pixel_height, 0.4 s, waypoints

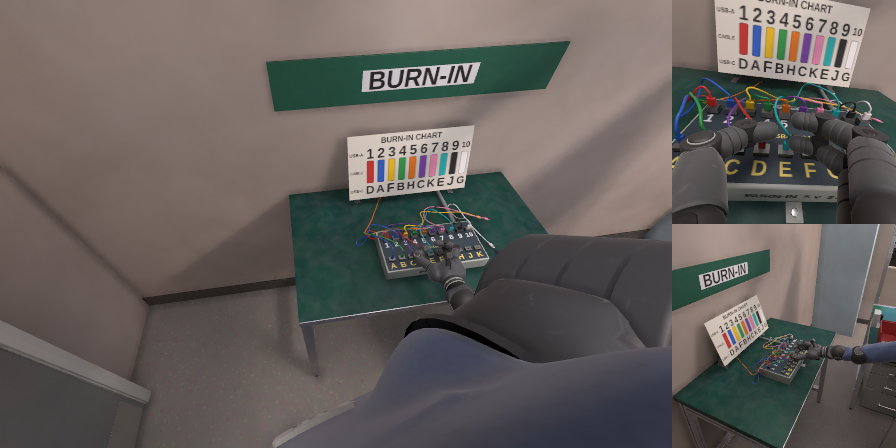R 322 853 610, -9 31 95, 99 -7 11, 13, tips 0 -19 159, 15 17 160, -15 17 160. Base. Head -35 50. Camera 954, 0 77 64, 100 0 0

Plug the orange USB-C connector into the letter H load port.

R431246107500500500503t500500499i500500500m500502500 B500500500 E501500
